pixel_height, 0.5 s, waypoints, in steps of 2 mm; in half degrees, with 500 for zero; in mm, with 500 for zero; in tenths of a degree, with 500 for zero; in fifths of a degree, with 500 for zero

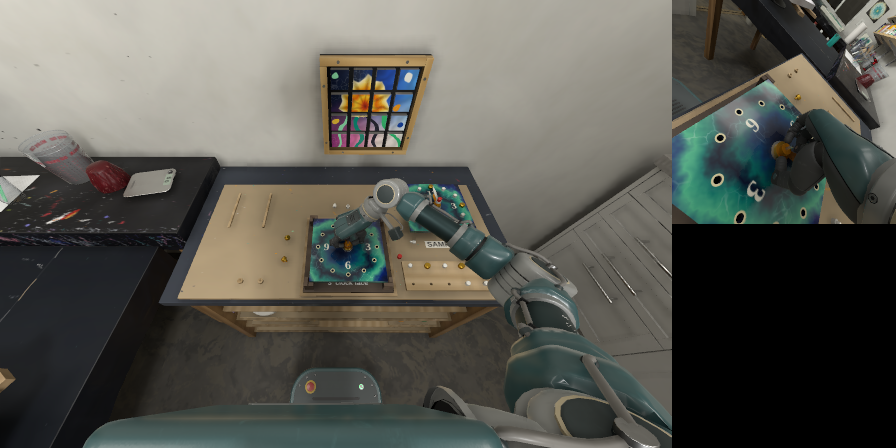R 33 595 350, -1 100 1, -98 -1 -20, 12, tips 17 28 107, 17 65 108, 7 44 67, -10 42 60, -21 41 54. Base. Head 0 54. Camera 1454, 0 81 59, 100 0 0

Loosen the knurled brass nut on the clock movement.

R346245429500443500488t501509496i502490495m500500497r499501498l500501498 B500500500
